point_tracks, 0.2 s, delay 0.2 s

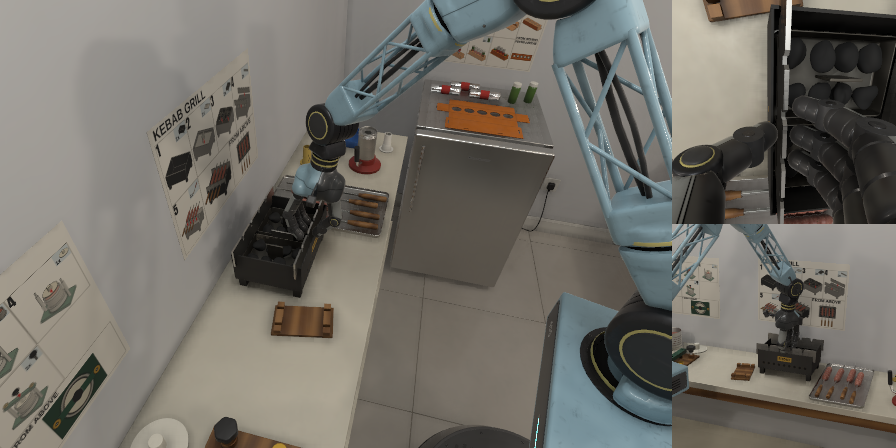R -62 7 996, -20 77 61, -95 -30 7, 12, tips 0 -19 176, 30 17 178, 0 16 178, -30 16 178. Base. Camera 1658, 4 -75 -66
0: (318.1, 185.2, 0.923)
1: (315.7, 227.7, 0.995)
2: (303.4, 223.8, 0.997)
3: (0.000, -0.019, 0.176)
4: (0.030, 0.017, 0.178)
5: (0.000, 0.016, 0.178)
6: (-0.030, 0.016, 0.178)
base: (0.000, 0.000, 0.000)

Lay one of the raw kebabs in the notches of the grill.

0: (320.1, 182.2, 0.920)
1: (316.8, 225.4, 0.990)
2: (303.6, 220.8, 0.993)
3: (0.000, -0.021, 0.176)
4: (0.030, 0.019, 0.178)
5: (0.000, 0.018, 0.178)
6: (-0.030, 0.018, 0.179)
